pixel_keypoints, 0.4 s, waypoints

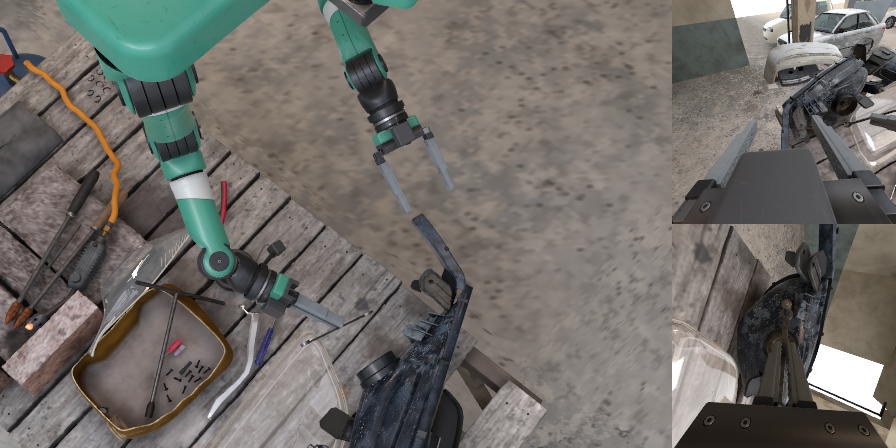R 0 178 1658, 86 46 21, 39 -34 -85, 8. L 163 -52 1625, 45 89 7, -87 46 -20, 80. Base. Camera 2559, 1 -39 -92

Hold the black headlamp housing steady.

R452615507508659503512656506 L566389516577490527609465523 B500500500
